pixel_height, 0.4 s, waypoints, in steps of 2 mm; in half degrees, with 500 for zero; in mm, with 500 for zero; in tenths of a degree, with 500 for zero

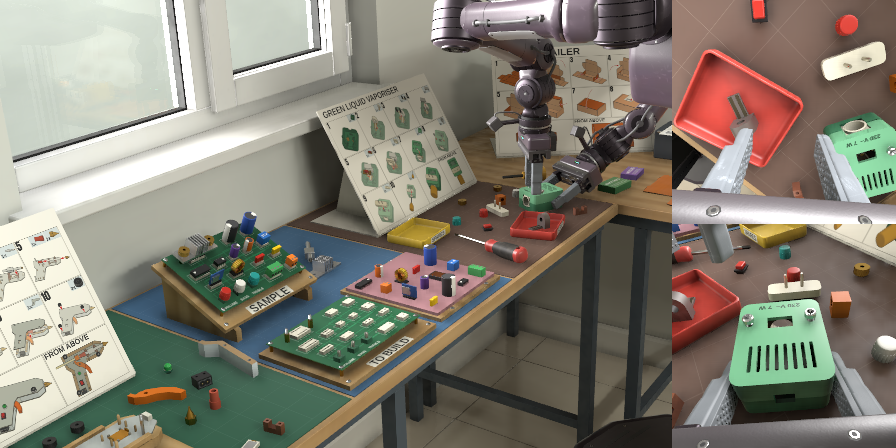R 440 720 1982, -81 45 -38, -42 0 91, 66. L 387 650 1879, 0 100 1, -2 -1 100, 50. Base. Camera 1478, -2 36 93, 100 6 0

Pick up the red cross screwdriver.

R546197379500500500490 L525200413499543500500 B500500500
